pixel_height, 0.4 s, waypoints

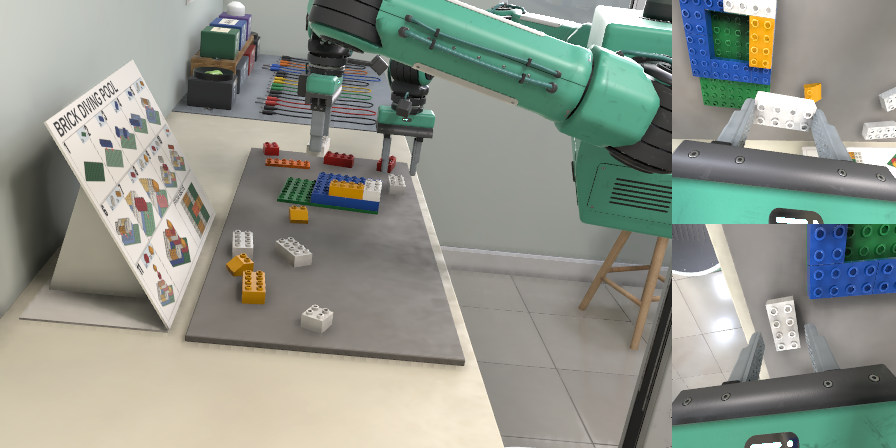R 178 466 1531, 0 100 0, -100 0 0, 46. L 9 376 1361, 0 100 -1, -15 -1 -99, 62. Base. Camera 523, 4 37 93, 99 -10 0

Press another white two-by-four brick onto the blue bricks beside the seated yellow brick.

R398167057500500500500 L323159093501494500490 B500500500
